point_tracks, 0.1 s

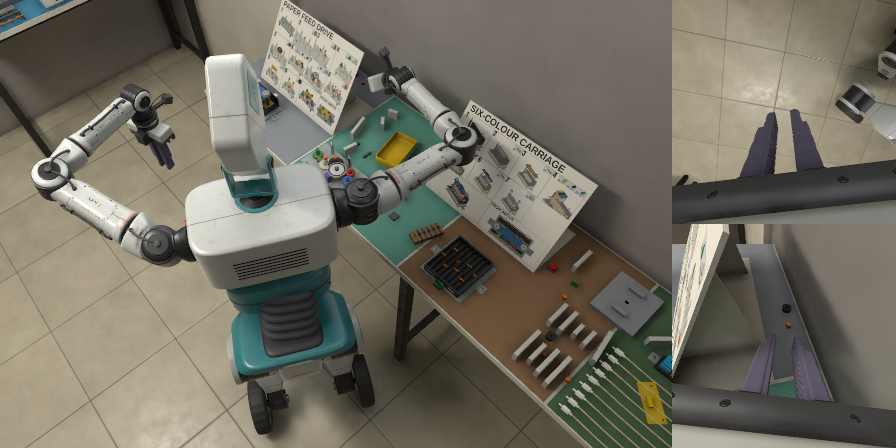R 127 -485 1808, -25 -26 93, 93 -33 16, 22. L -514 -186 1638, 5 57 82, 86 39 -33, 19. Base. Camera 2150, -6 -57 -82
0: (385.1, 78.2, 1.696)
1: (367.1, 79.8, 1.804)
2: (378.7, 76.2, 1.811)
10: (152.2, 133.9, 1.539)
11: (170.3, 164.0, 1.631)
12: (160.6, 159.5, 1.644)
base: (0.000, 0.000, 0.000)

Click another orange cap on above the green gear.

0: (385.7, 81.4, 1.729)
1: (368.1, 81.5, 1.837)
2: (379.6, 78.1, 1.843)
10: (152.3, 133.9, 1.539)
11: (170.3, 164.0, 1.631)
12: (160.6, 159.5, 1.644)
